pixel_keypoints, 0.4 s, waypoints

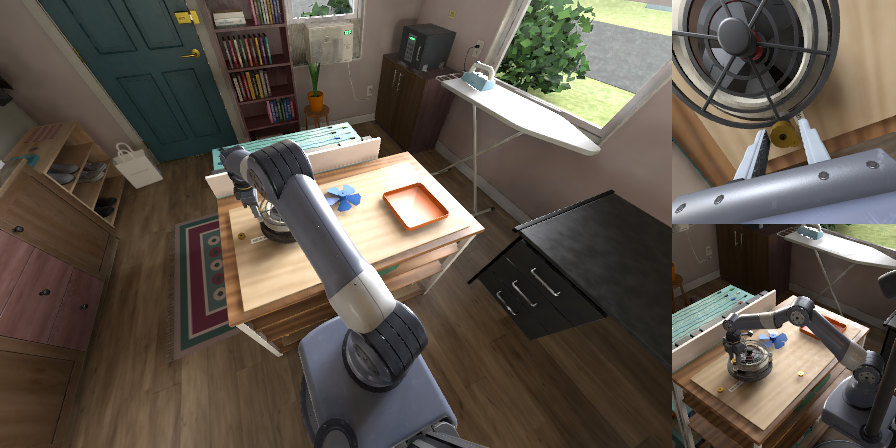R -299 -53 842, 0 62 79, 28 76 -59, 39. Base. Head -22 52. Camera 796, 0 -62 -79

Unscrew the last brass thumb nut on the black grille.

R410442500426470498415485502 B500500500 E501499
